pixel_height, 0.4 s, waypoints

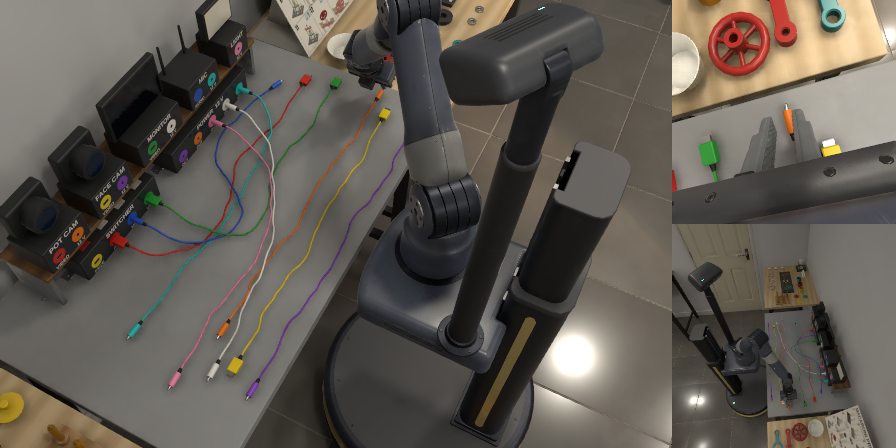R 106 1264 1284, 22 87 44, 89 0 -45, 20. Base. Camera 1320, 0 83 56, 100 0 0

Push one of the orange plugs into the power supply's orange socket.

R378090025500501500500 B500500500
